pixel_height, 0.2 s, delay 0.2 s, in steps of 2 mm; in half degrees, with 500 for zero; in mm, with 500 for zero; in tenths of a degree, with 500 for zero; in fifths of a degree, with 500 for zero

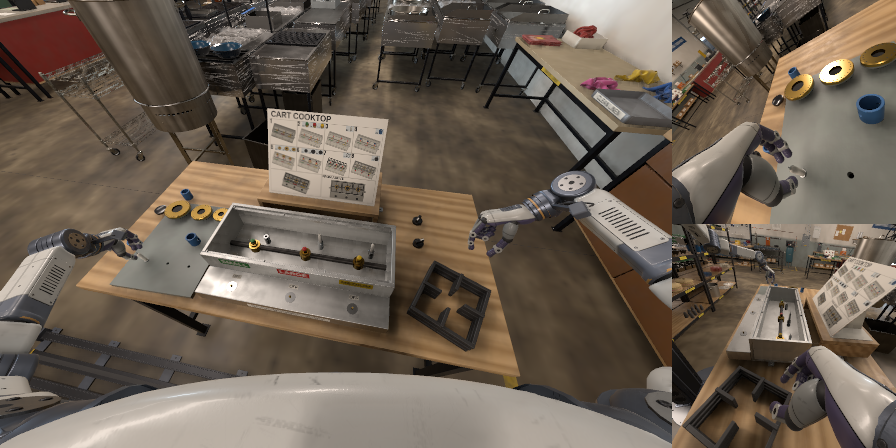R 389 512 317, -23 87 -44, -89 0 46, 17, tips 15 24 124, 15 70 125, 6 43 74, -10 40 66, -21 39 59. L -672 646 388, 1 100 0, 34 0 -94, 26, tips 15 -26 124, 24 -67 125, 6 -68 125, -10 -40 66, -21 -39 60. Base. Head 0 52. Camera 1524, 0 79 62, 100 0 0

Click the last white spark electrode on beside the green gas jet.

R480248506500500500499t500500500i500499500m500500500r500500500l500500500 L136253432500501501499t500498500i500502500m500503500r500500500l500500500 B500500500
